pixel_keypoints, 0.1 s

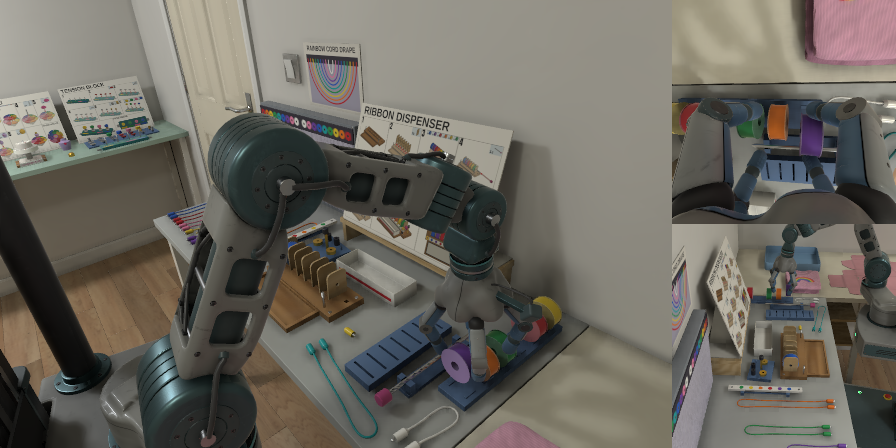R 225 197 710, 19 84 51, -97 8 24, 84, tips 0 -51 157, 52 0 157, 0 52 157, -49 0 157. Base. Camera 605, -9 -88 -46

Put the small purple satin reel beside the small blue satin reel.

R609559532647648519586642533t500499500i498500500m500498500r499500500 B500500500
